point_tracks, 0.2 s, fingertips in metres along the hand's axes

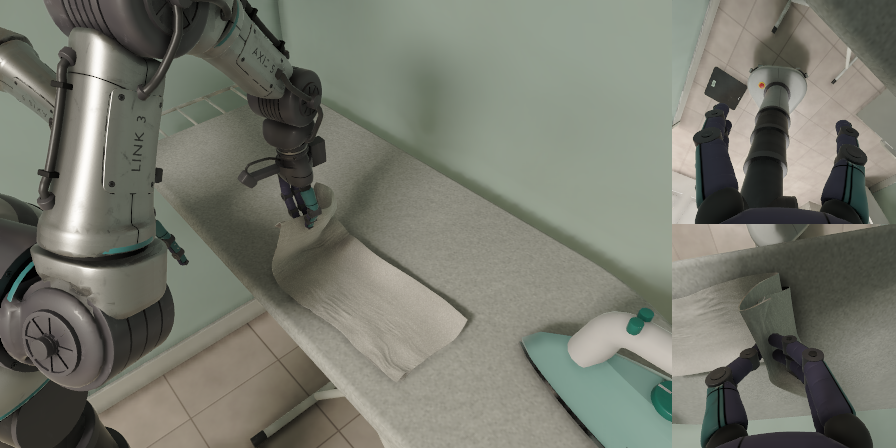R -46 -13 681, 5 74 67, -58 -52 62, 2, tips 0 -19 95, 8 -7 95, -8 -5 95. L -248 36 703, 6 75 66, 94 19 -30, 83, tips 0 50 96, 8 -49 97, -8 -49 97. Camera 1404, -6 -75 -66
0: (289.4, 133.8, 0.601)
1: (304.4, 217.4, 0.674)
2: (295.3, 208.8, 0.688)
3 thumb: (0.000, -0.019, 0.095)
4 index: (0.008, -0.007, 0.095)
5 middle: (-0.008, -0.005, 0.095)
10: (119.8, 177.5, 0.624)
11: (182.2, 258.1, 0.687)
12: (117.9, 242.2, 0.718)
13 thumb: (0.000, 0.050, 0.096)
14 index: (0.008, -0.049, 0.097)
15 middle: (-0.008, -0.049, 0.097)

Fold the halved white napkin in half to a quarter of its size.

0: (309.3, 140.7, 0.575)
1: (322.4, 226.9, 0.648)
2: (313.5, 218.5, 0.661)
3 thumb: (0.000, -0.012, 0.093)
4 index: (0.008, -0.010, 0.092)
5 middle: (-0.008, -0.010, 0.093)
10: (119.9, 177.6, 0.623)
11: (182.3, 258.2, 0.687)
12: (118.0, 242.3, 0.718)
